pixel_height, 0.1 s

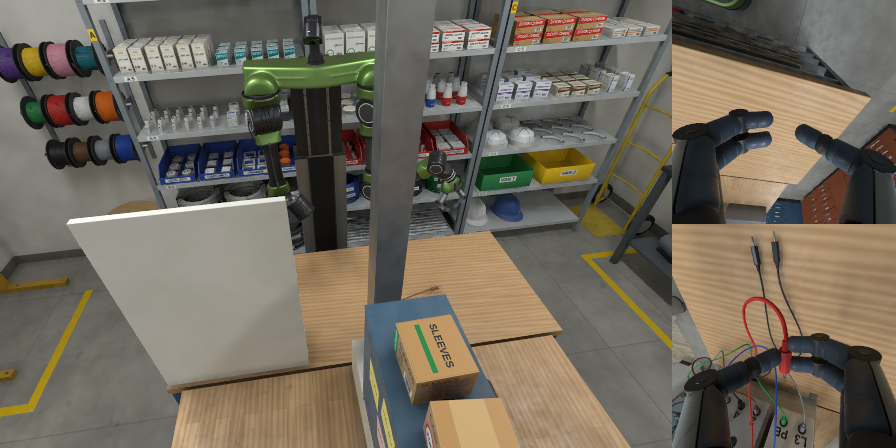R -273 965 1000, -25 94 -21, 91 30 27, 5, tips 0 -11 128, 12 11 130, -12 12 130. L 462 962 1277, 7 97 -21, 95 0 30, 22, tips 0 20 130, 12 -19 131, -12 -19 130. Base. Camera 1113, -2 63 78, 100 3 0

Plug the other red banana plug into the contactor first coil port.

R281260128497496501495t500514490i500488493m500488493 L449209152t500500500i500499499m500499500 B500500500
